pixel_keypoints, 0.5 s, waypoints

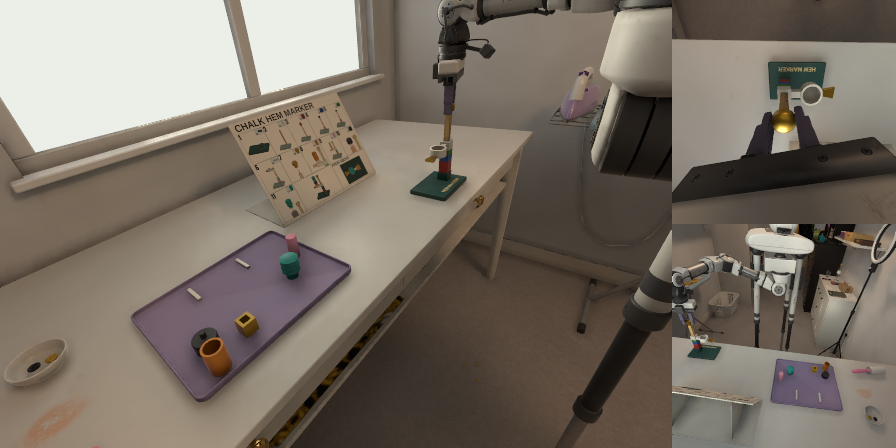R 309 -317 855, 12 85 52, -45 51 -73, 29. Base. Camera 436, -11 -85 -52

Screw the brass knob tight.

R614253501615322504607330499 B500500500
